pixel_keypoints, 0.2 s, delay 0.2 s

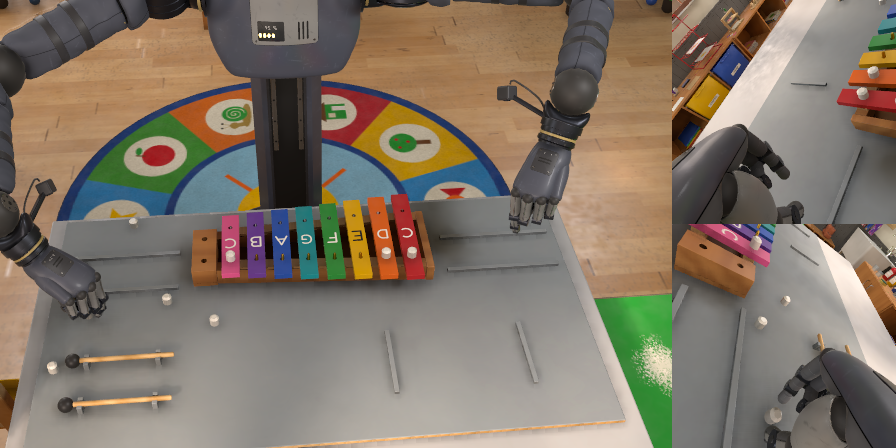R -414 138 1374, -1 71 71, 94 24 -23, 14, tips 15 26 124, 15 67 125, 7 43 74, -10 41 66, -22 39 60. L 307 -10 1376, -1 71 71, 49 -62 62, 14, tips 15 -27 124, 15 -68 126, 6 -43 74, -10 -40 66, -22 -39 59. Camera 1104, 1 -71 -71

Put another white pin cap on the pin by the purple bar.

R236555504244624504259631504t500501500i499500500m500500500r500500500l500500500 L695408500t500500500i500500500m500500500r500500500l500500499
